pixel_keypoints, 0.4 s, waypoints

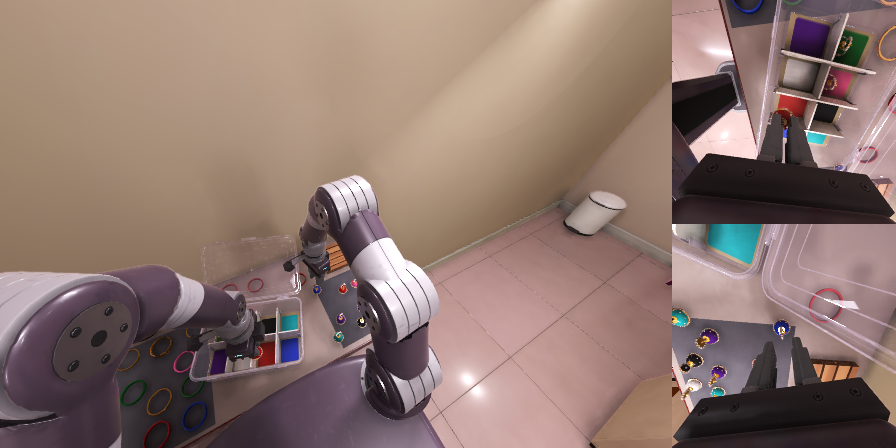R -68 187 787, -1 71 70, -67 -52 52, 24. L -215 322 581, -1 72 69, -18 -68 71, 11. Base. Camera 1615, 0 -72 -70

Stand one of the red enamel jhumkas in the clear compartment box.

R478549505484585506476573505 L408653506420675499420687511 B500500500
